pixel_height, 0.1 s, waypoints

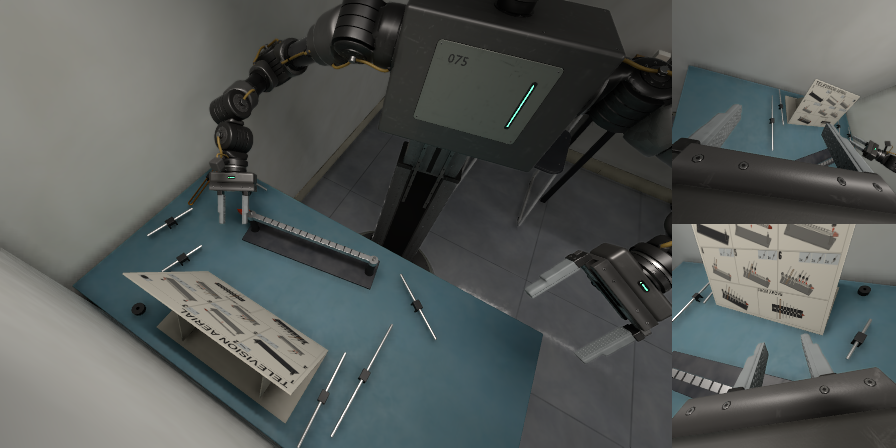R -214 705 472, 2 61 -80, -100 0 -2, 46. L 367 446 141, -73 57 -39, -65 -38 66, 110. Base. Camera 861, 6 83 55, 100 -8 0

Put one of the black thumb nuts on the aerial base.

R220219156501521500500 L560321415 B500500501
